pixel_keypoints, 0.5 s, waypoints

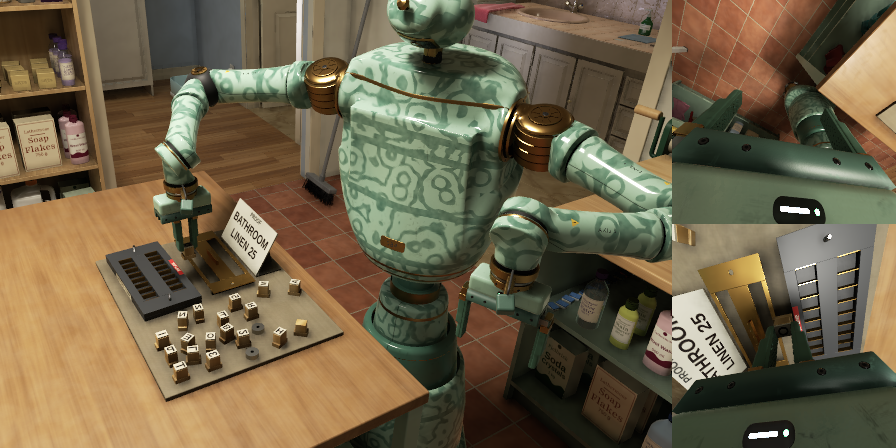R -327 42 1326, -3 87 49, -84 24 -49, 20. L 254 188 954, -4 87 49, -83 -31 47, 110. Base. Camera 799, 4 -87 -49

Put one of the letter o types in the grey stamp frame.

R317450521329520518316525521 L672581500620652500698700500 B500500501
